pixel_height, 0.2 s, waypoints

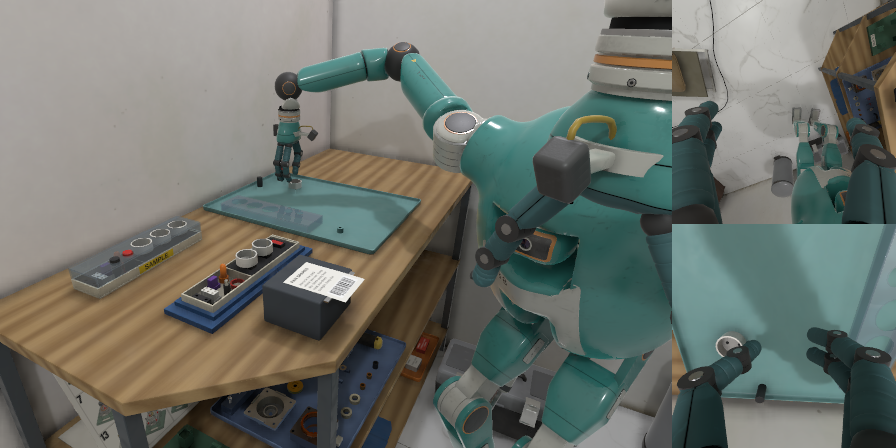R -119 381 1152, 0 100 1, -35 1 -94, 47, tips 0 -32 145, 12 31 146, -12 31 147. L 164 174 230, 0 100 0, -53 0 85, 126, tips 0 75 145, 12 -74 147, -12 -74 147. Base. Camera 462, 1 42 91, 100 -3 0

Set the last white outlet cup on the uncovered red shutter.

R292168078500520500501t500501500i500501500m500500500 L574319288 B500500500
